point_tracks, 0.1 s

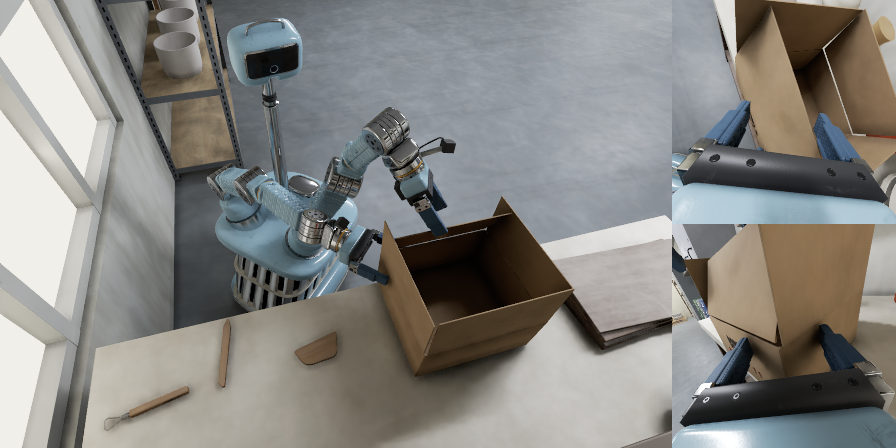R 134 93 911, 87 38 -31, -49 66 -57, 94. L 224 -16 830, 57 74 36, -22 56 -80, 90. Camera 860, 0 -64 -77
0: (347.1, 241.9, 0.948)
1: (400.7, 245.4, 0.943)
2: (381.2, 279.7, 0.879)
10: (410.7, 172.1, 0.787)
11: (438.0, 230.1, 0.786)
12: (438.4, 202.5, 0.874)

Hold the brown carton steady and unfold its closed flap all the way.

0: (347.9, 242.6, 0.948)
1: (401.5, 246.8, 0.943)
2: (381.4, 280.8, 0.878)
10: (408.4, 154.1, 0.806)
11: (429.9, 212.5, 0.807)
12: (432.2, 189.0, 0.894)
